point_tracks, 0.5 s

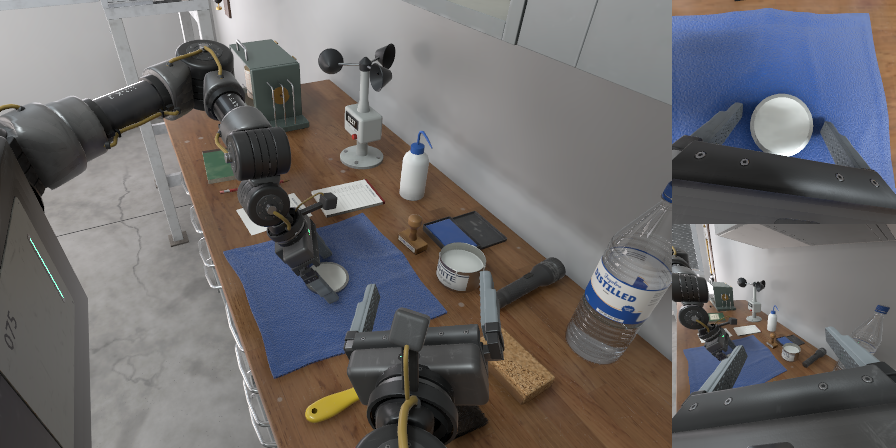R 94 71 463, 24 -55 80, 91 -16 -39, 110. L -16 94 847, 50 65 58, 11 62 -78, 110. Camera 622, 0 -78 -62
0: (413.9, 388.4, 0.367)
1: (367.2, 297.1, 0.488)
2: (490.6, 284.4, 0.438)
10: (292.1, 232.3, 0.778)
11: (330.2, 297.7, 0.797)
12: (323.8, 249.5, 0.898)

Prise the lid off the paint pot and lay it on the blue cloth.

0: (413.6, 388.3, 0.367)
1: (367.0, 297.0, 0.488)
2: (490.4, 284.2, 0.438)
10: (281.5, 193.3, 0.725)
11: (322.6, 264.3, 0.744)
12: (316.8, 217.1, 0.845)
